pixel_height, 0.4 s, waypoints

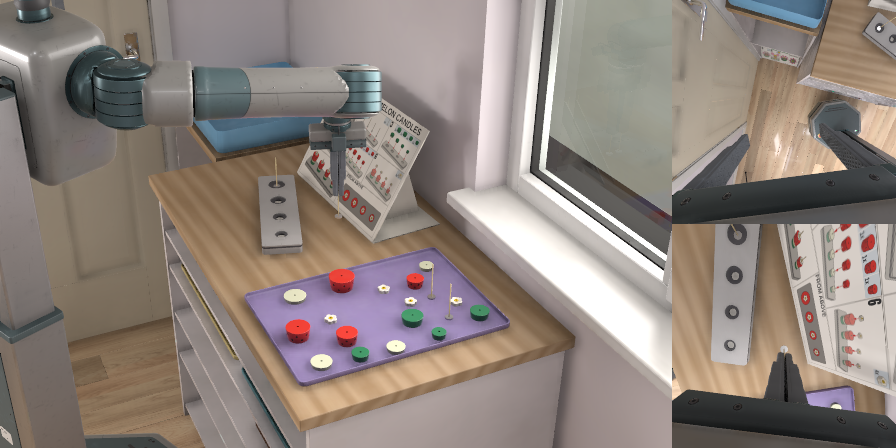R -9 1110 2077, 0 100 0, 100 0 9, 2. L -746 804 2424, 0 100 0, 73 0 -69, 128. Base. Camera 1238, -1 50 86, 100 1 0

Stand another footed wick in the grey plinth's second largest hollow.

R283162139501500500498 L044020435500500500500 B500500500
